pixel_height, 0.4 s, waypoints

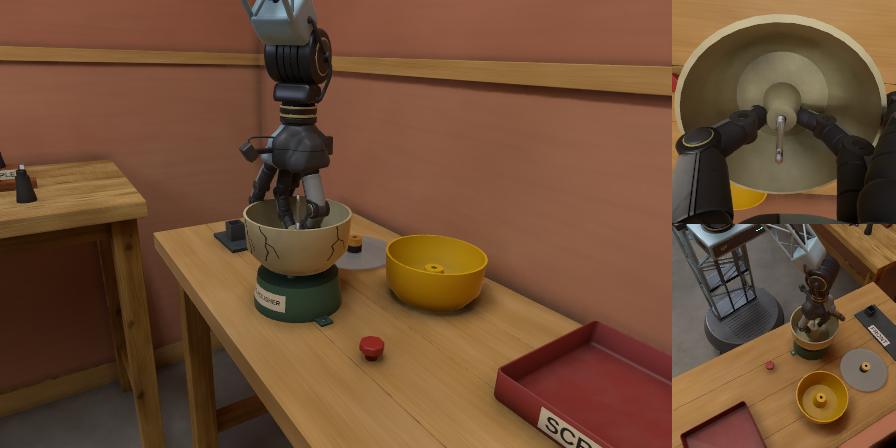R -58 278 748, 0 100 -1, -57 0 82, 30, tips 0 -30 175, 30 112 167, 0 23 177, -30 113 167. Camera 420, 1 34 94, 100 -3 0

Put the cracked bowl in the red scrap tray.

R297206177500500500485t500525491i500490506m500468486r500490506
